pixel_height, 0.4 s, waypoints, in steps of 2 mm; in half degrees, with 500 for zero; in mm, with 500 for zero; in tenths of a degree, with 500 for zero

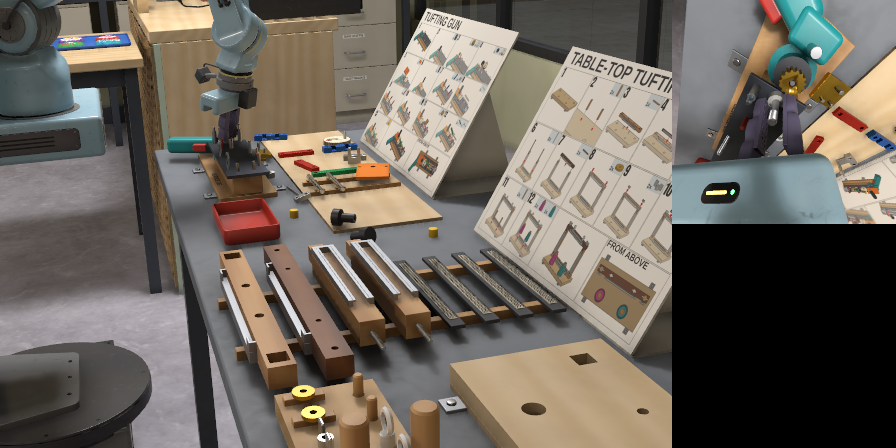R -218 399 1688, -18 98 11, 50 0 87, 17. Base. Camera 1218, -1 33 94, 100 4 0

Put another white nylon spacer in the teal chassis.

R229130410500500500515
